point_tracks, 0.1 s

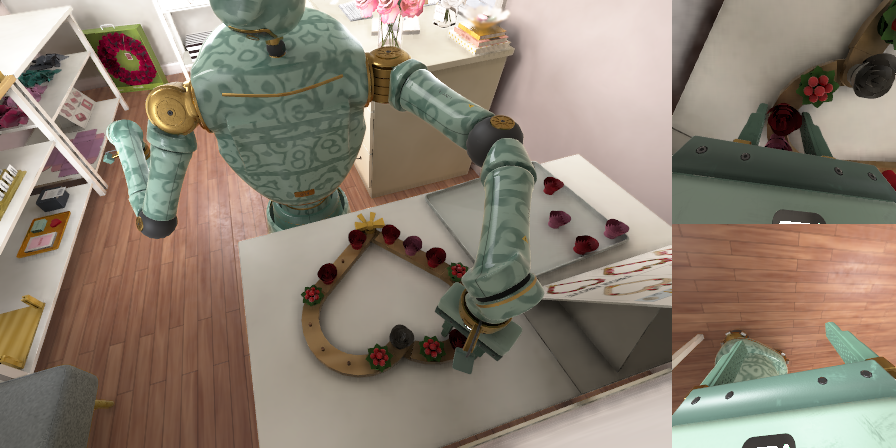R -613 -152 1085, -3 51 86, -51 -75 42, 110. L 222 208 561, 6 63 77, -69 -53 49, 45. Base. Camera 1398, -6 -64 -77
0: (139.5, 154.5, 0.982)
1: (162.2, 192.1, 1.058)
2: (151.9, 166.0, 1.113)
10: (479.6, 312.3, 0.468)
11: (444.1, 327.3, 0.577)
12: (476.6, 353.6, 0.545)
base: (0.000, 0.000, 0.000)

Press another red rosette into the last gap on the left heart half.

0: (139.4, 154.6, 0.981)
1: (162.2, 192.2, 1.057)
2: (151.8, 166.0, 1.112)
10: (479.8, 311.9, 0.468)
11: (440.3, 323.8, 0.581)
12: (481.3, 356.9, 0.540)
